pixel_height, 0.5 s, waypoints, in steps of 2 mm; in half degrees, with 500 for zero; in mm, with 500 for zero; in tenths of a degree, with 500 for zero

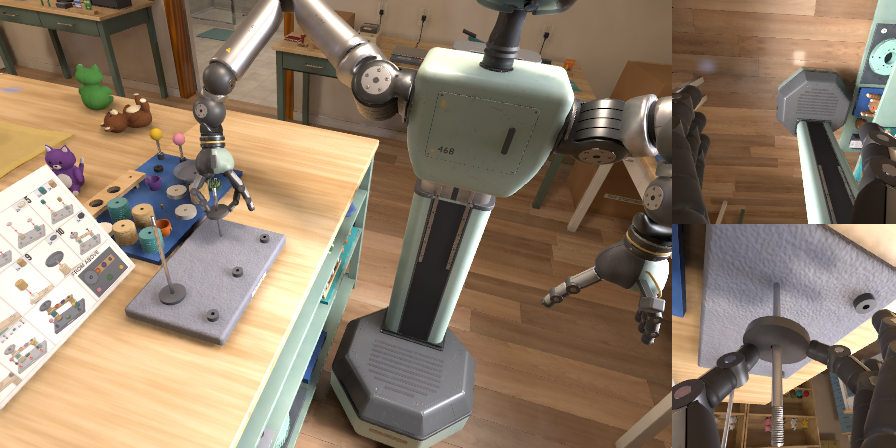R -254 645 843, 10 89 -45, 97 1 23, 38, tips 0 -30 144, 23 78 145, 0 25 145, -23 78 145. L 473 523 445, 0 100 0, -95 0 31, 126, tips 0 76 145, 23 -74 147, 0 -74 147, -23 -74 147. Base. Camera 1611, 4 63 78, 100 -7 0

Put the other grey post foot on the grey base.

R218209478490500499485t500510498i500500500m500480494r500500500 L596311544500500500500 B500500500
